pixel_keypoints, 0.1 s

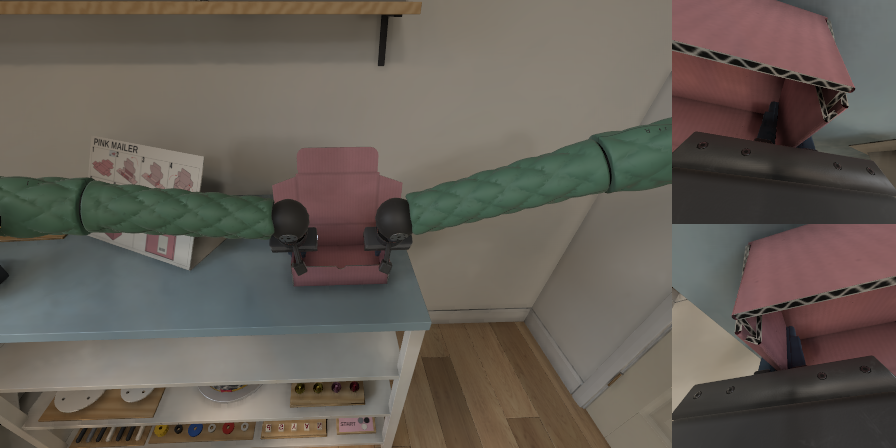R 123 75 813, -2 41 91, -100 3 -3, 8. L -103 79 807, -2 42 91, -100 3 -3, 17. Base. Head -2 35. Camera 563, 0 -81 -58

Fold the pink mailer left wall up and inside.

R552515500548539499540540500 L457517502456542502466541501 B500500500
